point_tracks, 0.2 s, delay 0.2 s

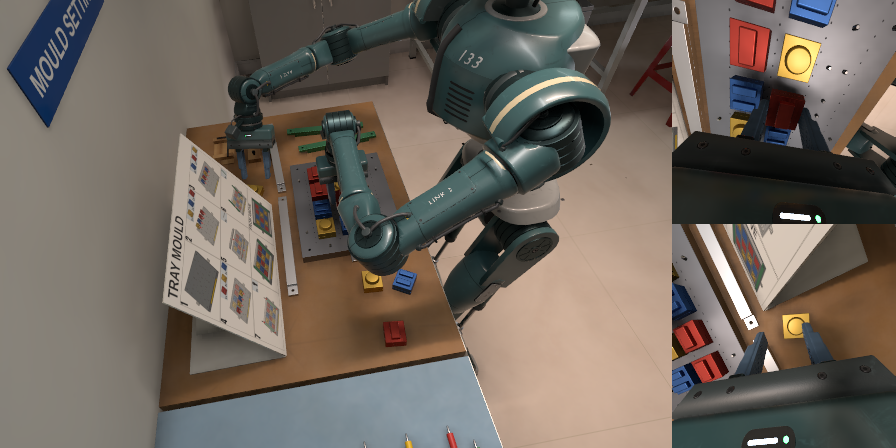R -205 -129 1126, 4 88 47, -100 1 7, 49. L 19 -66 1065, 6 64 76, 99 -16 6, 42. Base. Camera 832, -6 -65 -76
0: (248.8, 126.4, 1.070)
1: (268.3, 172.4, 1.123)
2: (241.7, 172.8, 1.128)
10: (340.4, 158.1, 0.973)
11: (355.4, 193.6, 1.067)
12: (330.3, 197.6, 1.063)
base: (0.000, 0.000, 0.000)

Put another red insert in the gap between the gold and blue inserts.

0: (245.5, 129.7, 1.078)
1: (261.7, 177.0, 1.126)
2: (236.1, 174.8, 1.137)
10: (340.5, 160.0, 0.978)
11: (353.4, 195.6, 1.071)
12: (332.4, 199.0, 1.068)
